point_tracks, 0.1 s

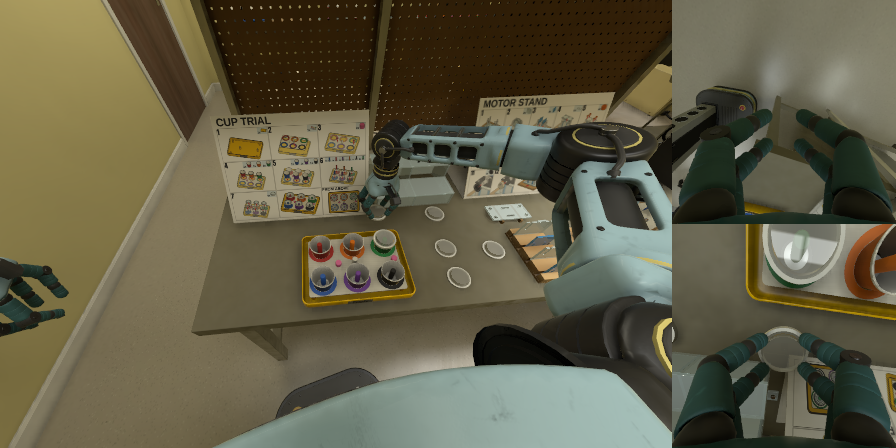R 119 -44 670, 0 61 79, -97 19 -14, 31, tips 19 -24 131, 19 23 131, -19 23 131, -19 -25 131. L -510 145 404, 0 61 79, -47 -70 54, 24, tips 19 20 131, 19 -20 131, -19 -20 131, -19 20 131. Base. Head -18 52. Camera 569, 0 -61 -79
0: (382.8, 175.8, 0.575)
1: (384.4, 206.2, 0.674)
2: (367.8, 209.4, 0.666)
3: (0.019, -0.024, 0.131)
4: (0.019, 0.023, 0.131)
5: (-0.019, 0.023, 0.131)
6: (-0.019, -0.025, 0.131)
10: (-46.6, 276.6, 0.309)
11: (45.4, 295.3, 0.416)
12: (40.2, 317.6, 0.392)
13: (0.019, 0.020, 0.131)
14: (0.019, -0.020, 0.131)
15: (-0.019, -0.020, 0.131)
16: (-0.019, 0.020, 0.131)
base: (0.000, 0.000, 0.000)
head: (-0.316, 0.909)

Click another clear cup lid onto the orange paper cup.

0: (366.4, 178.0, 0.535)
1: (367.9, 210.0, 0.634)
2: (355.8, 213.6, 0.626)
3: (0.019, -0.019, 0.130)
4: (0.019, 0.013, 0.128)
5: (-0.019, 0.014, 0.129)
6: (-0.019, -0.015, 0.128)
10: (-46.8, 276.7, 0.309)
11: (45.4, 295.3, 0.416)
12: (40.1, 317.7, 0.392)
